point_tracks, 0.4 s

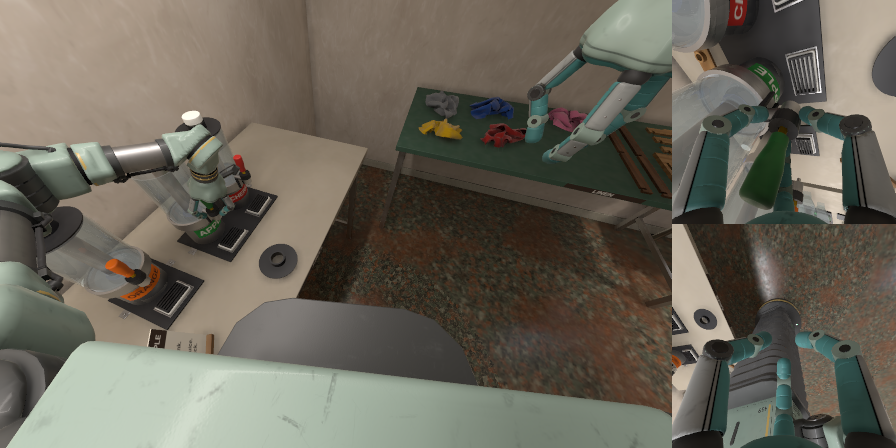R 286 -106 292, 0 59 81, 50 70 -51, 32, tips 0 -24 147, 21 12 146, -21 12 146. L -375 -44 680, -32 53 79, 94 26 20, 40, tips 0 28 146, 24 -15 146, -24 -14 146. Base. Camera 1526, 0 -59 -81
0: (664.3, 20.0, 0.195)
1: (535.6, 131.7, 0.305)
2: (575.3, 152.4, 0.279)
3: (0.000, -0.024, 0.147)
4: (0.021, 0.012, 0.146)
5: (-0.021, 0.012, 0.146)
10: (206.0, 181.9, 0.585)
11: (221.8, 211.2, 0.686)
12: (200.9, 205.7, 0.673)
13: (0.000, 0.028, 0.146)
14: (0.024, -0.015, 0.146)
15: (-0.024, -0.014, 0.146)
base: (0.000, 0.000, 0.000)

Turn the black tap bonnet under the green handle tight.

0: (665.6, 19.7, 0.194)
1: (536.1, 131.8, 0.304)
2: (575.9, 152.6, 0.278)
4: (0.021, 0.012, 0.147)
5: (-0.020, 0.013, 0.146)
10: (207.4, 177.4, 0.594)
11: (222.8, 208.0, 0.693)
12: (199.5, 208.8, 0.665)
13: (0.000, 0.030, 0.146)
14: (0.025, -0.015, 0.146)
15: (-0.025, -0.014, 0.146)
